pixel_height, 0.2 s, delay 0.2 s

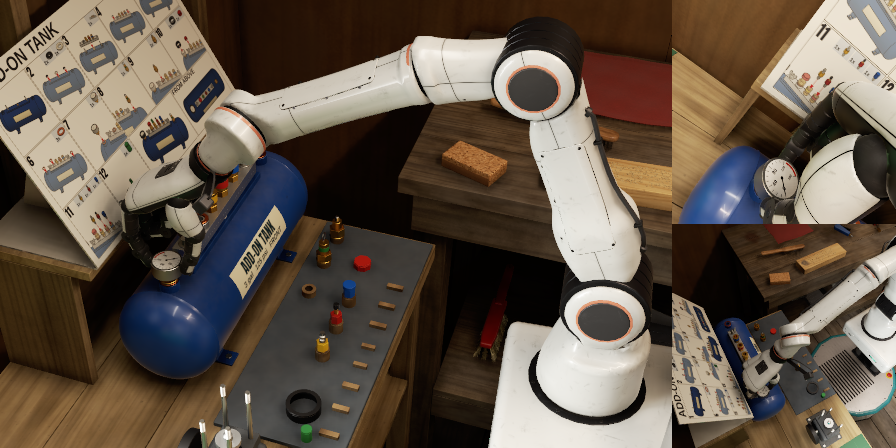R -255 1030 1186, 1 100 -1, -95 1 30, 24, tips 20 35 176, 21 97 177, 9 64 90, -14 60 80, -31 59 72. Base. Camera 1263, 0 63 78, 100 -1 0

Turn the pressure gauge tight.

R166260234501520500485t504535490i505468490m500499500r500500500l501500500 B500500500
